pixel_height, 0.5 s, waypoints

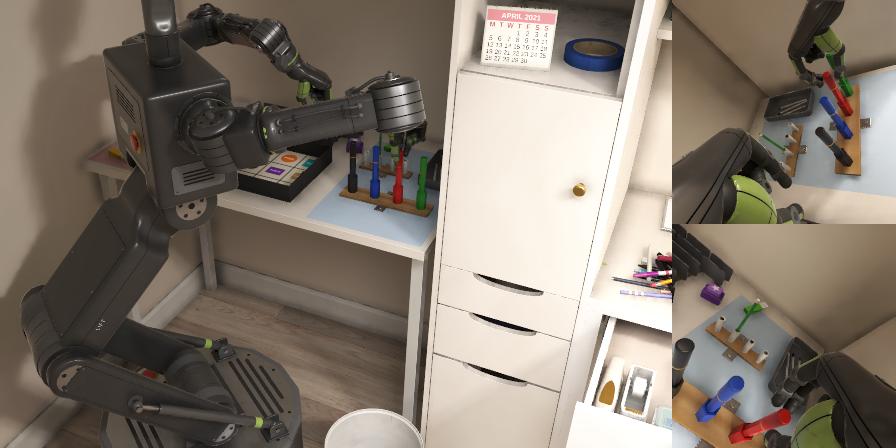R 145 866 1620, 0 100 0, 40 0 92, 22, tips 15 28 124, 23 65 125, 6 65 125, -10 40 67, -21 39 59. L -51 813 1719, 0 100 0, -98 0 -17, 8, tips 15 -30 125, 16 -63 126, 6 -43 74, -10 -40 66, -22 -39 59. Base. Camera 1006, 0 55 84, 100 0 0

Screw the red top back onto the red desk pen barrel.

R399152141500505500486t500506500i500493500m500492500r500500500l500500500 L315114194500500500499i500500500m500500499r500500500l500500500 B500500500
